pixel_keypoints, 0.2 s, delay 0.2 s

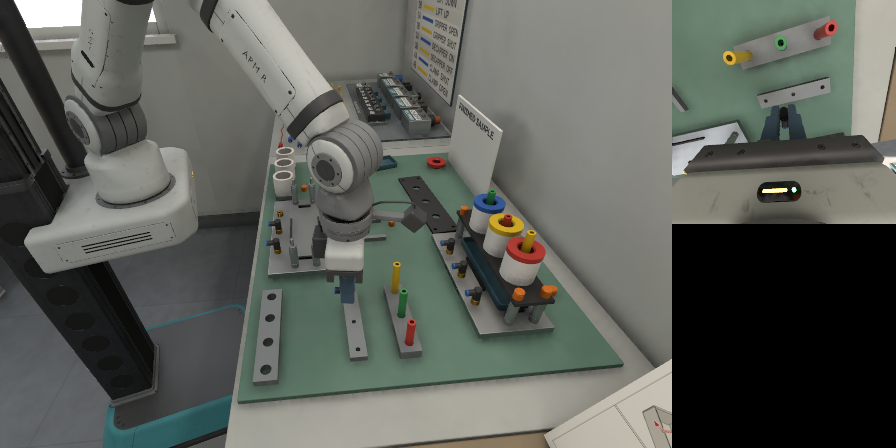R 18 101 551, 4 80 60, -9 60 -80, 11. Base. Camera 1302, -3 -80 -59

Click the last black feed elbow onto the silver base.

R476415586482507566481519584
